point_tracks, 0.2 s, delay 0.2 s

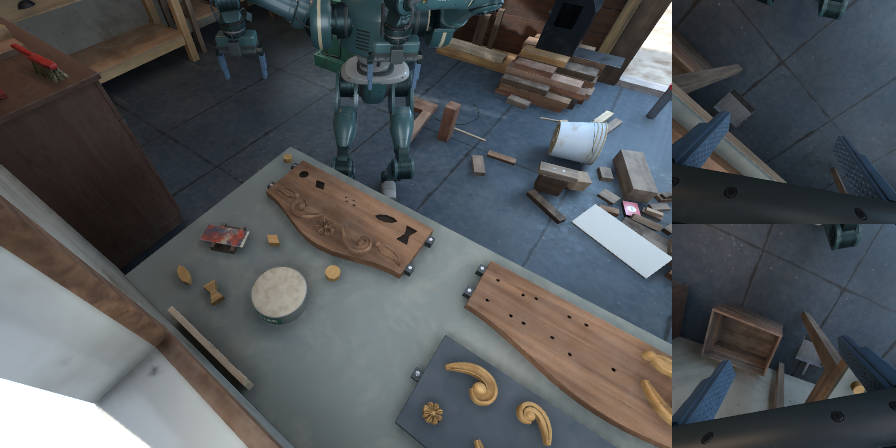R -283 -471 1029, 3 61 79, 100 1 -5, 110. L 156 -392 916, 3 61 79, 100 1 -5, 110. Base. Camera 697, -3 -61 -79
0: (234.3, 32.3, 0.934)
1: (224.5, 73.4, 1.032)
2: (265.3, 72.9, 1.026)
10: (395.7, 37.6, 0.821)
11: (414.2, 82.7, 0.913)
12: (367.4, 83.2, 0.919)
base: (0.000, 0.000, 0.000)

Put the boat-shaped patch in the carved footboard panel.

base: (0.006, 0.000, 0.005)
